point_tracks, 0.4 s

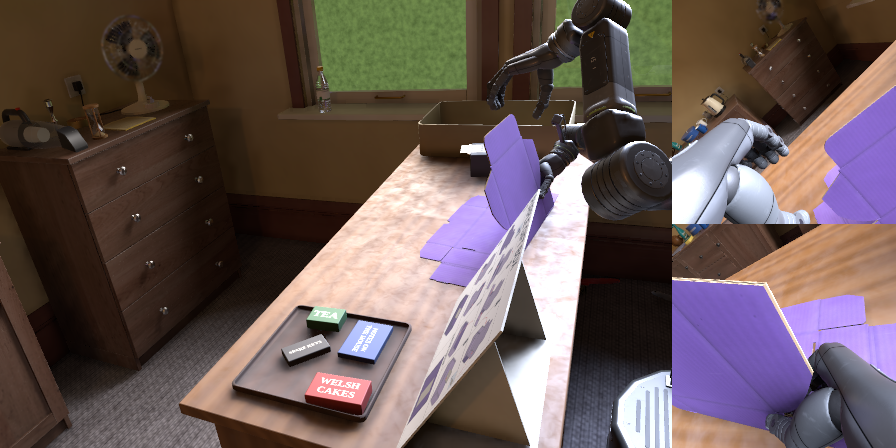R 515 -70 1412, -25 79 -56, -76 19 62, 0, tips 17 29 123, 20 41 122, 5 42 121, -11 44 119, -27 49 109. L 361 -232 1075, -5 83 55, 78 38 -50, 62, tips 15 -9 124, 21 -86 125, 4 -85 125, -12 -86 122, -27 -88 109. Base. Camera 1446, -12 -89 -43
0: (535.4, 162.4, 1.479)
1: (537.0, 195.1, 1.406)
2: (529.4, 196.9, 1.418)
3: (0.017, 0.029, 0.123)
4: (0.020, 0.041, 0.122)
5: (0.005, 0.042, 0.121)
6: (-0.011, 0.044, 0.119)
7: (-0.027, 0.049, 0.109)
10: (532.2, 44.6, 1.009)
11: (537.2, 111.7, 1.054)
12: (498.0, 100.6, 1.096)
13: (0.015, -0.009, 0.124)
14: (0.021, -0.086, 0.125)
15: (0.004, -0.085, 0.125)
16: (-0.012, -0.086, 0.122)
17: (-0.027, -0.088, 0.109)
base: (0.000, 0.000, 0.000)

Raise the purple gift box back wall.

0: (547.8, 159.0, 1.459)
1: (545.4, 193.6, 1.394)
2: (537.3, 193.8, 1.405)
3: (0.017, 0.060, 0.111)
4: (0.018, 0.024, 0.111)
5: (0.005, 0.037, 0.118)
6: (-0.011, 0.045, 0.119)
10: (532.3, 44.6, 1.009)
11: (537.3, 111.7, 1.055)
12: (498.1, 100.6, 1.096)
13: (0.015, -0.008, 0.124)
15: (0.004, -0.086, 0.125)
